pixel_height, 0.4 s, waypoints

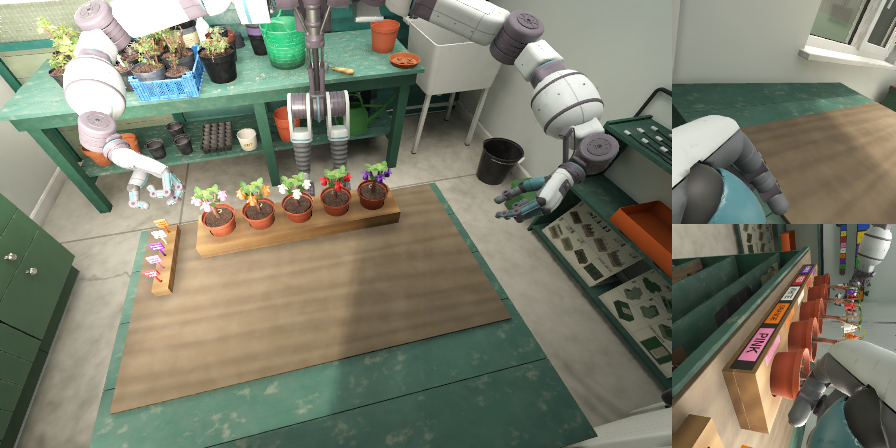R -500 611 579, 16 60 -79, 98 0 20, 26, tips 24 26 134, 25 91 135, 9 54 93. L 457 624 585, -73 65 21, 27 0 96, 21, tips 21 -29 154, 22 -87 155, 9 -54 93. Base. Camera 733, -1 76 64, 100 1 0

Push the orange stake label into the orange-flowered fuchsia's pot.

R160211105496498500501t500500500i499500500m500500500 L502206110500500500499t500500500i500500500m500500500 B500500500
